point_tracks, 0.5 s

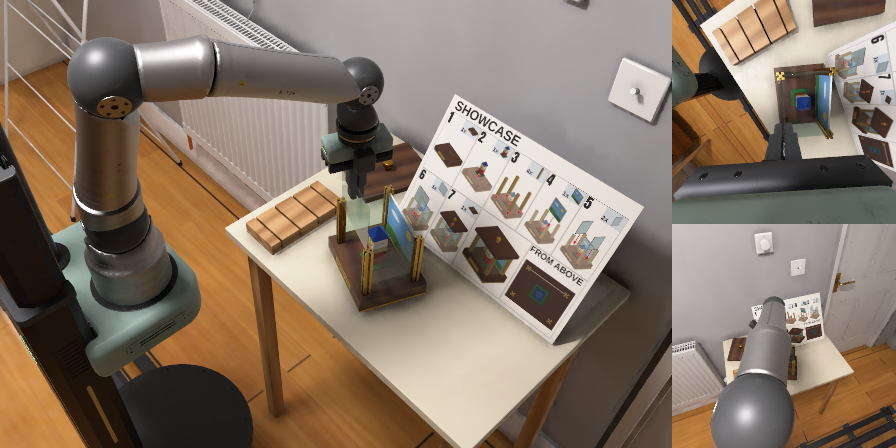R 35 -59 1175, 0 69 72, 94 -24 23, 2. Camera 1850, 1 -69 -72
0: (356.2, 135.5, 1.089)
1: (348.9, 190.7, 1.173)
2: (360.6, 187.8, 1.178)

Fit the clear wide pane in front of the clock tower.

0: (354.9, 168.8, 1.141)
1: (348.5, 219.2, 1.225)
2: (358.7, 216.6, 1.230)
